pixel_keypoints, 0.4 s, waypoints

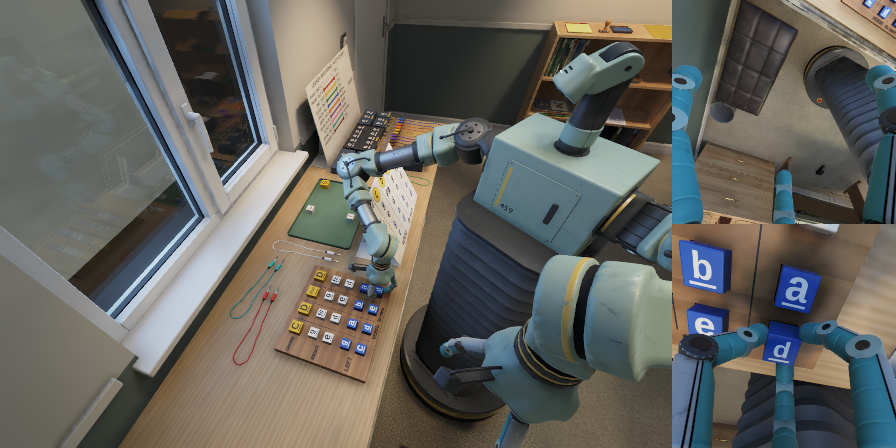R 146 226 1106, 4 69 73, 60 -60 53, 32, tips 0 -24 146, 21 12 147, -20 13 147. L 209 228 413, 6 68 73, -59 -57 58, 142, tips 0 82 147, 71 -41 147, -71 -41 147. Base. Camera 1820, -6 -68 -73

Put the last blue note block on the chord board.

R543568505538603508544592501t500505499i492495497m508497497 L696712500610686500721852500 B500500500
